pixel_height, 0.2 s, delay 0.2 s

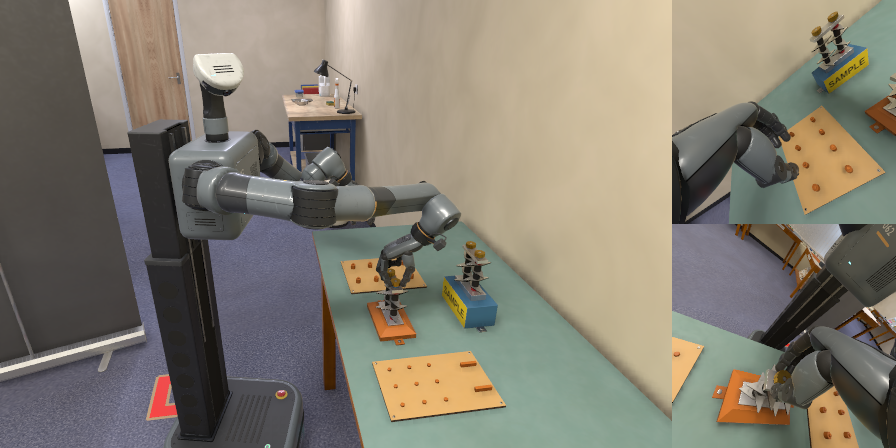R 154 600 982, 0 100 0, -98 0 20, 20, tips 17 26 124, 25 60 125, 6 64 125, -13 40 62. L 80 550 1276, 0 100 -1, -99 0 -16, 35, tips 17 -21 124, 26 -72 124, 6 -73 124, -13 -40 67. Base. Camera 754, 0 40 91, 100 0 0

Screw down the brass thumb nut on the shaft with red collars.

R394279156500598499485t501511497i500495498m500494497r500501496 L360219204500500500501t500500500i500500500m500500500r500500500
